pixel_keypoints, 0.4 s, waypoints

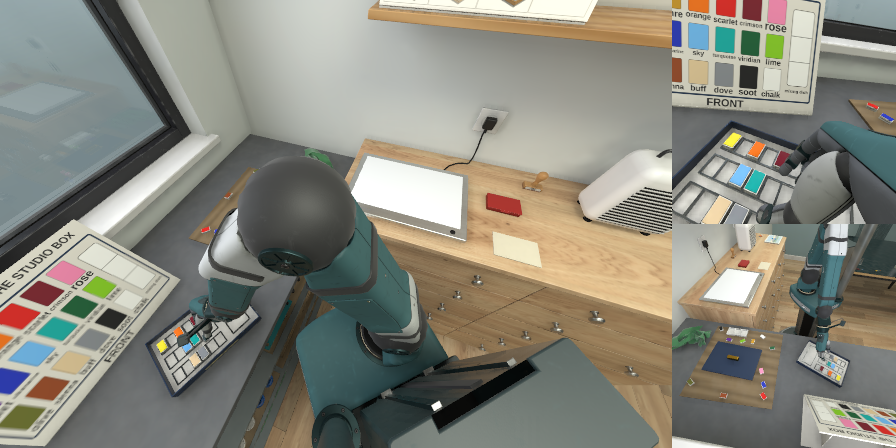R -355 281 595, -25 86 45, -70 -48 52, 24, tips 16 21 125, 14 76 126, 6 44 74. Base. Camera 710, 0 -59 -81

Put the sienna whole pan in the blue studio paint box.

R373530621387576652381565639t500500500i501497500m500500500 B500500500
